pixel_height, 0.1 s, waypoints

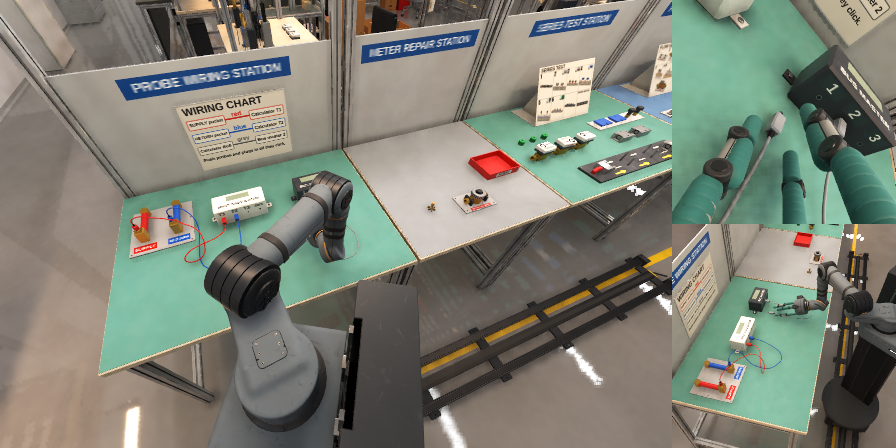R -116 822 741, -35 41 84, -15 -91 38, 44. Base. Camera 862, 0 76 64, 100 0 0

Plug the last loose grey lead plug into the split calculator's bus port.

R305212024500495500486 B500500499
